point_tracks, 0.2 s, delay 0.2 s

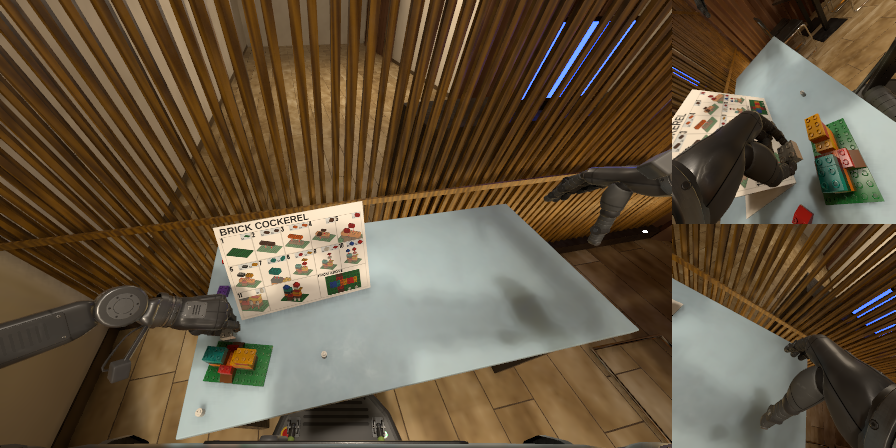R 469 -16 445, 0 69 73, 0 -73 69, 96, tips 15 -12 123, 21 106 124, 4 106 125, -13 107 122, -28 104 102. L -269 261 549, 6 62 78, -98 17 -7, 13, tips 16 -28 124, 16 -68 125, 6 -44 66, -9 -40 58, -21 -40 53. Base. Head 0 46. Camera 707, 0 -69 -73
0: (628.7, 161.2, 0.357)
1: (594.4, 237.3, 0.405)
2: (551.7, 196.0, 0.484)
3: (0.015, -0.012, 0.123)
4: (0.021, 0.106, 0.124)
5: (0.004, 0.106, 0.125)
6: (-0.013, 0.107, 0.122)
7: (-0.028, 0.104, 0.102)
10: (199.6, 314.2, 0.456)
11: (218.6, 330.6, 0.548)
12: (232.3, 327.9, 0.550)
13: (0.016, -0.028, 0.124)
14: (0.016, -0.068, 0.125)
15: (0.006, -0.044, 0.066)
16: (-0.009, -0.040, 0.058)
17: (-0.021, -0.040, 0.053)
base: (0.000, 0.000, 0.000)
head: (0.000, 0.801)

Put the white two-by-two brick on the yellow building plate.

0: (629.2, 161.3, 0.357)
1: (594.7, 237.5, 0.405)
2: (552.0, 196.0, 0.484)
10: (192.8, 344.7, 0.410)
11: (225.5, 350.6, 0.510)
12: (233.5, 351.0, 0.506)
13: (0.017, -0.045, 0.119)
14: (0.017, -0.051, 0.120)
15: (0.006, -0.045, 0.063)
16: (-0.010, -0.042, 0.056)
17: (-0.021, -0.042, 0.051)
head: (-0.001, 0.800)
